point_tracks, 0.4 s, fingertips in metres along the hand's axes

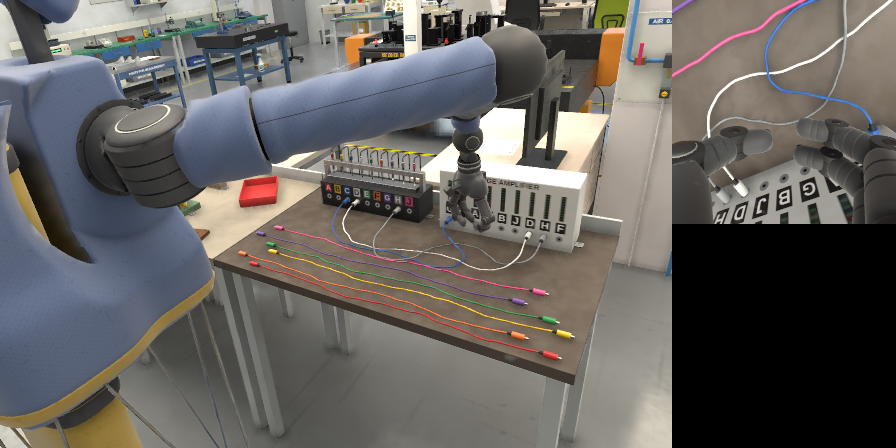R 384 4 1384, 18 85 50, -43 -39 81, 21, tips 0 -22 159, 15 21 160, -15 21 160. Base. Camera 779, -10 -88 -47
0: (469.3, 186.9, 1.324)
1: (476.0, 227.4, 1.368)
2: (466.4, 221.7, 1.401)
3 thumb: (0.000, -0.022, 0.159)
4 index: (0.015, 0.021, 0.160)
5 middle: (-0.015, 0.021, 0.160)
base: (0.000, 0.000, 0.000)

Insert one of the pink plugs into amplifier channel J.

0: (486.7, 195.7, 1.273)
1: (492.3, 238.5, 1.312)
2: (486.0, 231.3, 1.348)
3 thumb: (0.000, -0.023, 0.159)
